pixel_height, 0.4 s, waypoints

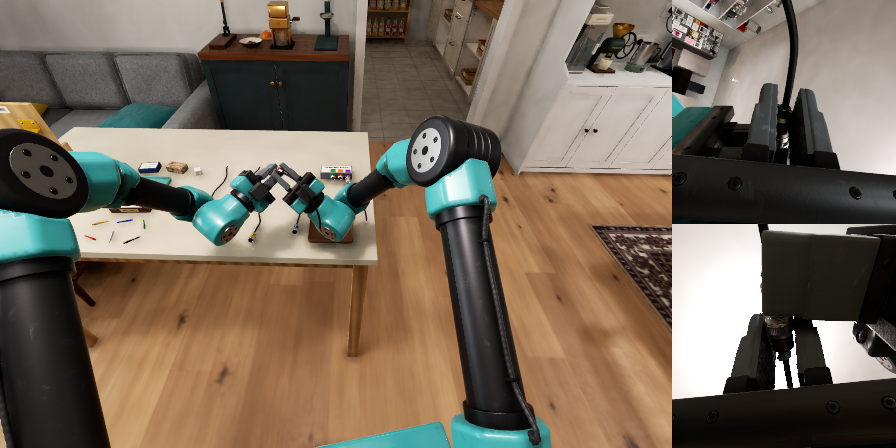R -135 432 604, -70 -67 25, -66 48 -57, 18. L -158 456 636, 62 -26 74, -53 -83 15, 14. Camera 703, 0 71 70, 100 0 0

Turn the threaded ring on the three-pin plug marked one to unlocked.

R279172270523476453497 L273170248500500500487
